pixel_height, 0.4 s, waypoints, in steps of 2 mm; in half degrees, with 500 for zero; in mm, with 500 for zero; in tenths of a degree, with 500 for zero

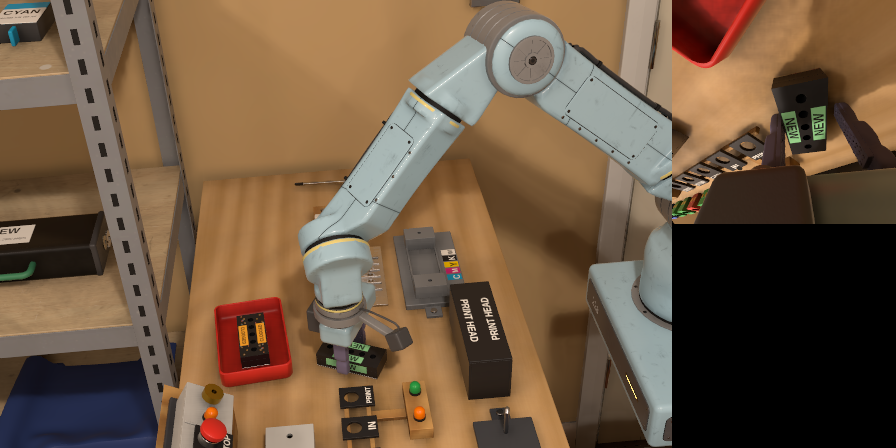R -45 876 924, 0 100 0, 38 0 93, 51. Base. Camera 1755, -4 57 82, 100 7 0

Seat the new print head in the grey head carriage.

R344361440500500500460 B500500500
